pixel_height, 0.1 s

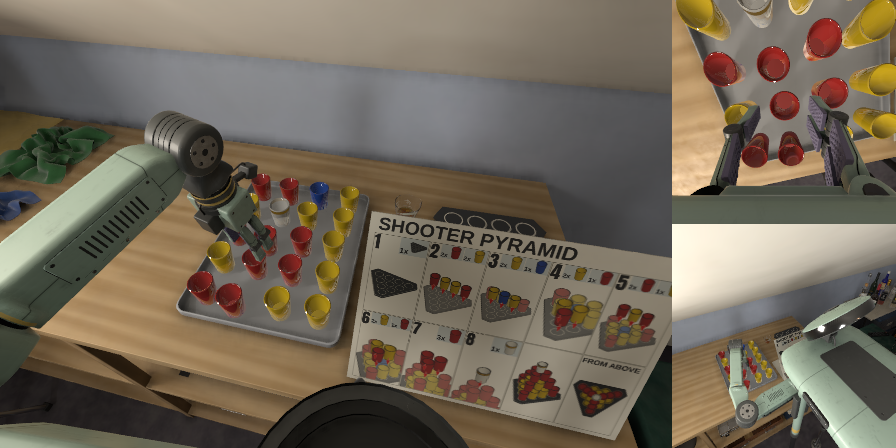R -171 468 379, 8 98 15, 88 0 -47, 61. Base. Head 12 48. Camera 585, 0 74 67, 100 0 0

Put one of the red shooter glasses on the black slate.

R250246096 B500500500
